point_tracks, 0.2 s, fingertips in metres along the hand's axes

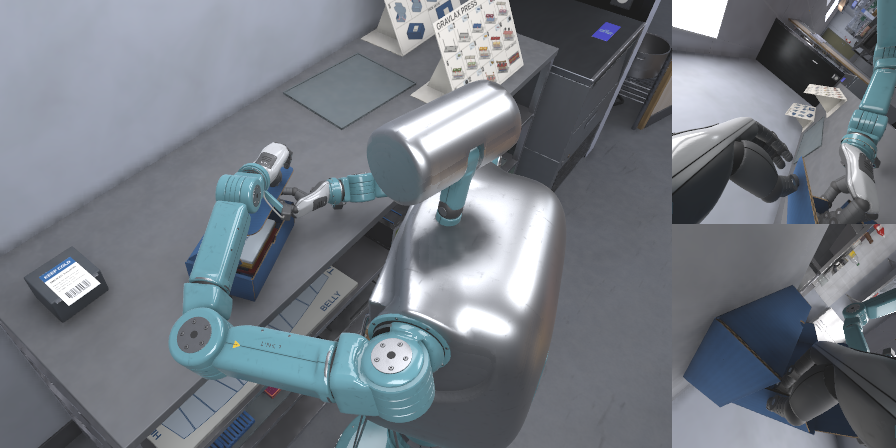R -157 -72 1330, -94 -31 15, -33 66 -68, 2, tips 17 32 124, 21 43 123, 5 53 122. L -120 -113 1209, 4 18 98, -31 94 -16, 19, tips 14 -32 123, 21 -66 125, 4 -66 125. Base. Camera 1040, 2 -68 -73
0: (316.3, 208.7, 1.312)
1: (271.5, 190.4, 1.337)
2: (267.8, 196.0, 1.322)
3 thumb: (0.017, 0.032, 0.124)
4 index: (0.021, 0.043, 0.123)
5 middle: (0.005, 0.053, 0.122)
10: (271.4, 154.6, 1.091)
11: (277.0, 179.4, 1.206)
12: (282.8, 162.8, 1.212)
13 thumb: (0.014, -0.032, 0.123)
14 index: (0.021, -0.066, 0.125)
15 middle: (0.004, -0.066, 0.125)
base: (0.000, 0.000, 0.000)

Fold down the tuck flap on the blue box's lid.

0: (316.1, 208.0, 1.310)
1: (271.0, 189.8, 1.334)
2: (267.6, 195.0, 1.320)
3 thumb: (0.019, 0.056, 0.115)
4 index: (0.018, 0.024, 0.111)
10: (279.7, 167.5, 1.109)
11: (277.9, 189.7, 1.224)
12: (285.9, 171.0, 1.231)
13 thumb: (0.016, -0.025, 0.125)
14 index: (0.021, -0.065, 0.125)
